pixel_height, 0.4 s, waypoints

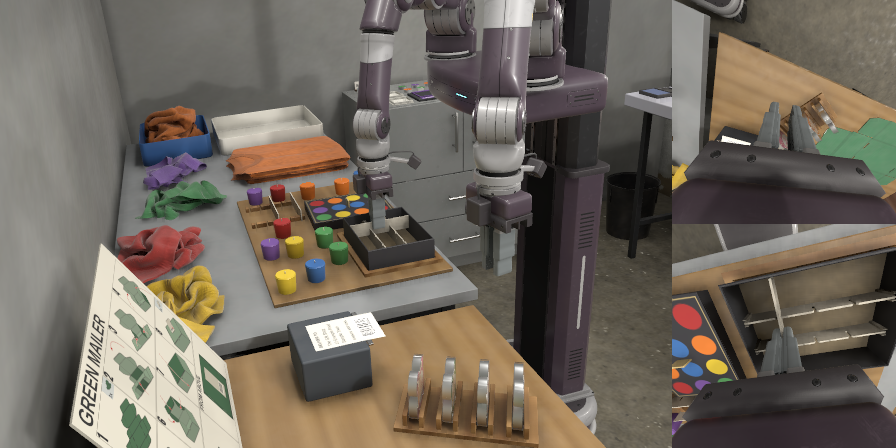R 46 580 1309, 0 100 0, 26 0 -97, 2. L 210 474 880, 0 100 -1, 45 -1 -89, 16. Base. Camera 634, -3 40 91, 100 8 0

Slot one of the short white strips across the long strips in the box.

R377224047501500500498 L496263160500500500500 B500500500
